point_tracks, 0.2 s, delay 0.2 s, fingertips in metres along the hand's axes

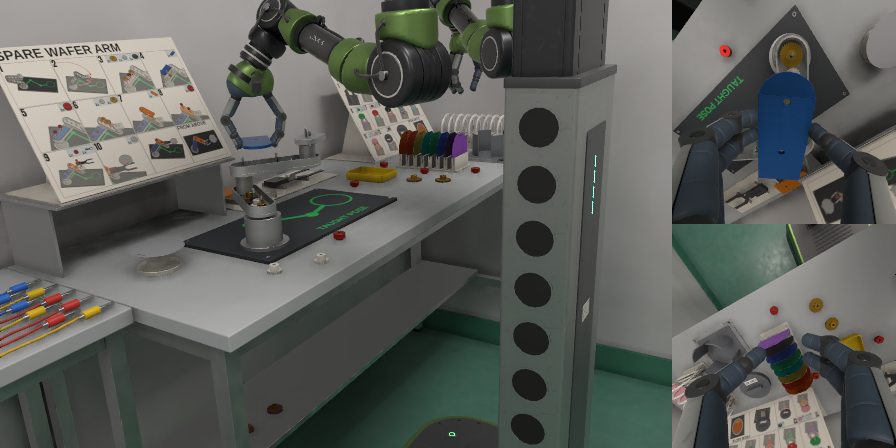R 340 -362 1653, 6 95 30, -83 22 -52, 39, tips 0 -29 145, 12 28 146, -12 28 147. L -159 -168 1252, 6 95 31, -98 11 -15, 51, tips 0 34 146, 12 -34 146, -12 -34 147. Base. Camera 403, -6 -95 -30
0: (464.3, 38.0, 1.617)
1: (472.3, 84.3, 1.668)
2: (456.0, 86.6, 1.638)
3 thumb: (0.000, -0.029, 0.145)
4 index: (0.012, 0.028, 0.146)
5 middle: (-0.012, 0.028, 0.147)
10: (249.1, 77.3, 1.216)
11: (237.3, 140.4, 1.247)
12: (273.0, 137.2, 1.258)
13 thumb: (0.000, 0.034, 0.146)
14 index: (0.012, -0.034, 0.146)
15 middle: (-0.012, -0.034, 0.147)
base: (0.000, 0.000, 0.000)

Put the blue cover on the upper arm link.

0: (464.4, 37.9, 1.617)
1: (472.4, 84.3, 1.668)
2: (456.1, 86.6, 1.637)
10: (247.4, 110.1, 1.184)
11: (239.4, 174.2, 1.212)
12: (267.9, 170.3, 1.230)
13 thumb: (0.000, 0.024, 0.144)
14 index: (0.012, -0.025, 0.145)
15 middle: (-0.012, -0.025, 0.145)
